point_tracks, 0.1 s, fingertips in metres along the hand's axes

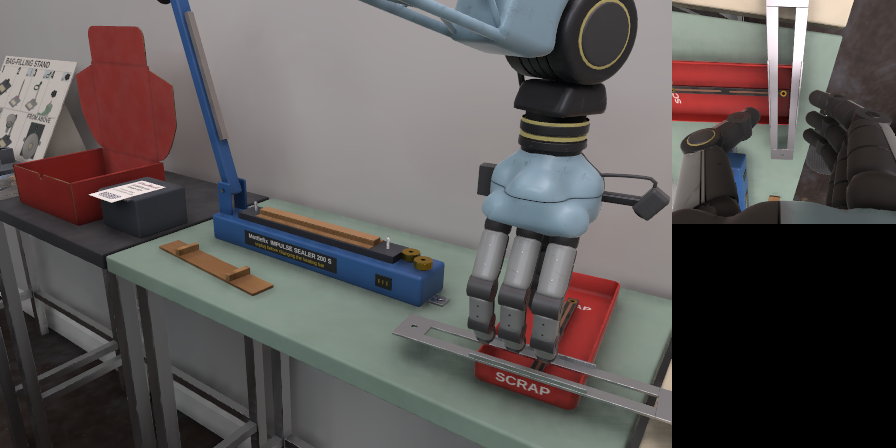R 201 93 584, 0 93 36, -56 30 -77, 63, tips 0 -45 176, 30 41 178, 0 41 178, -30 41 178. Base. Camera 382, 0 -94 -35
0: (542.4, 203.4, 0.542)
1: (538.5, 296.3, 0.617)
2: (515.2, 330.0, 0.552)
3 thumb: (0.000, -0.045, 0.176)
4 index: (0.030, 0.041, 0.178)
5 middle: (0.000, 0.041, 0.178)
6 ring: (-0.030, 0.041, 0.178)
base: (0.000, 0.000, 0.000)

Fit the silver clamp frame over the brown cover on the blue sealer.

0: (544.8, 220.3, 0.545)
1: (540.9, 311.7, 0.619)
2: (517.9, 346.3, 0.554)
4 index: (0.030, 0.043, 0.178)
5 middle: (0.000, 0.042, 0.178)
6 ring: (-0.030, 0.042, 0.177)
